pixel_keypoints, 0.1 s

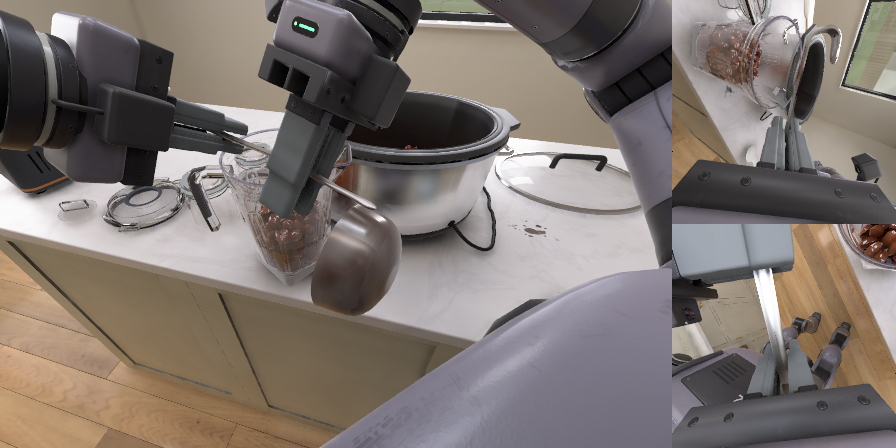R -38 -23 243, -41 85 34, 49 -11 87, 16. L -104 -85 287, 51 -6 86, 31 -92 -25, 7. Camera 439, 0 -74 -67

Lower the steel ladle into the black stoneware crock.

R516225500446457530461456474 L229312498397318482384411512
